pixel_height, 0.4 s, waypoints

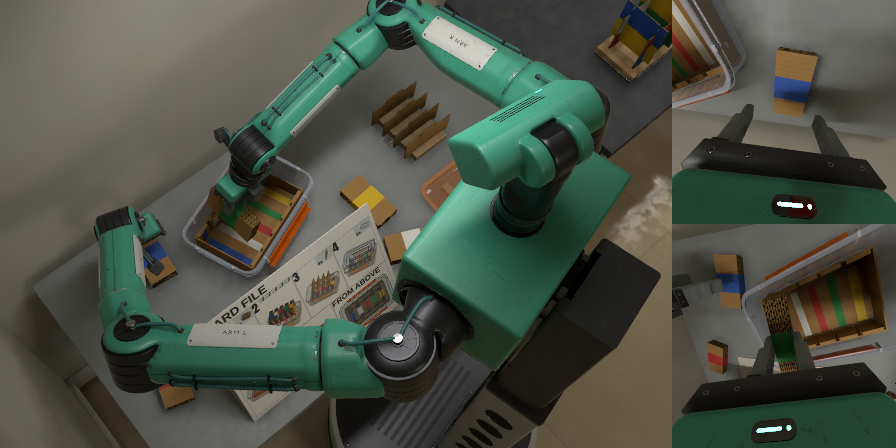R -165 1571 752, -25 96 -10, 65 24 72, 26. L -364 1641 695, 1 96 28, -85 15 -50, 84. Base. Camera 1749, 3 91 41, 100 -3 0

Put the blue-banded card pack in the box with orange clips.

R256181148514473473474 L140240062501491521500 B500500500
